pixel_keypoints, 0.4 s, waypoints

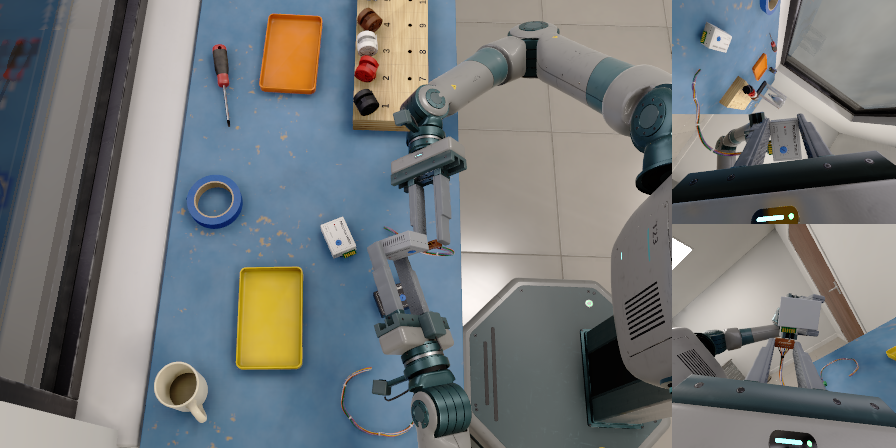R 158 27 1129, -1 91 -43, -73 29 62, 34. L 84 47 1105, -27 -86 43, -68 -15 -72, 49. Camera 1322, -2 -36 -93

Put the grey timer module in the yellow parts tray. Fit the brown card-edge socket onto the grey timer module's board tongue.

R583428498600517500577528494 L574645500539538503562545497
